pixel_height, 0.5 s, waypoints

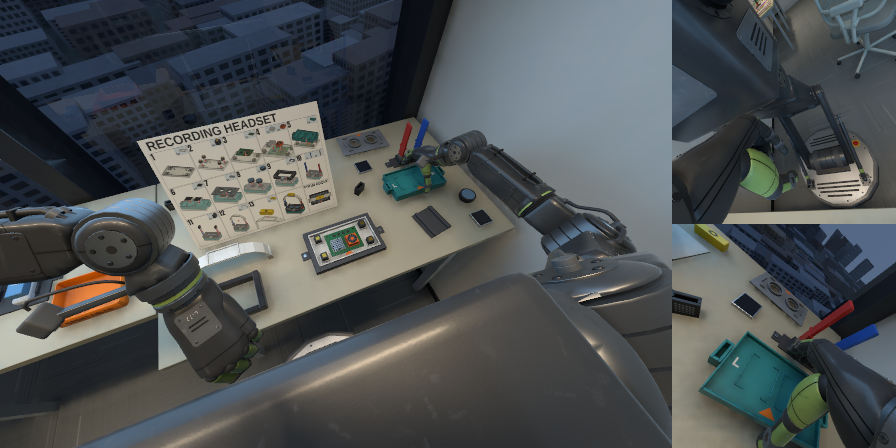R 257 585 548, 1 100 0, -37 0 93, 96, tips 15 -18 120, 21 112 121, 4 112 122, -12 113 118, -28 110 98. L -155 410 30, 0 100 0, -63 0 78, 14, tips 15 -26 124, 15 -67 125, 6 -44 74, -10 -40 66, -22 -39 59. Base. Head -20 58. Camera 622, 0 85 53, 100 0 0

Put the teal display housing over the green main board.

R413178025500500500500t500507504i500492504m500491503r500490503l500491505 L232350212500500500501t500501500i500500500m500500500r500500500l500500500 B500500500
